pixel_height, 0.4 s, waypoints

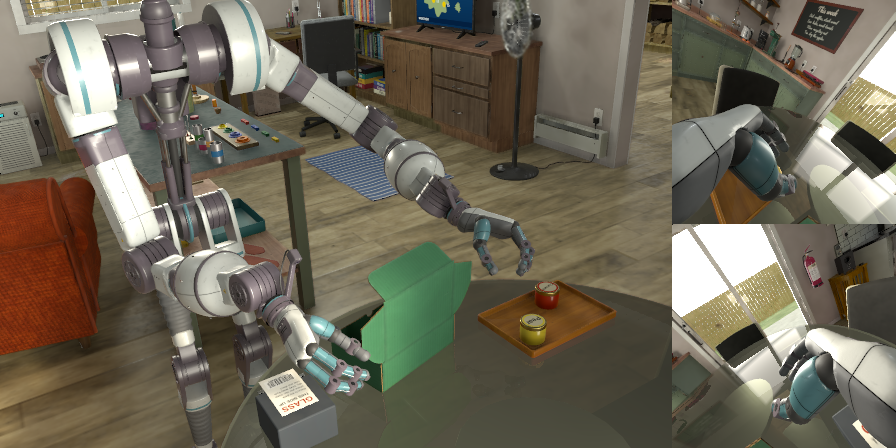R -13 710 892, 86 50 -11, -12 -1 -99, 42, tips 21 27 153, 30 89 155, 6 89 154. L 326 710 1204, 3 50 -87, -100 0 -4, 42, tips 21 -27 153, 30 -89 155, 6 -89 154. Camera 881, -3 43 90, 100 8 0

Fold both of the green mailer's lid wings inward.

R357364169501501500501t500499500i500500500m500500500 L506265170500500500501t500500500i500500500m500500501
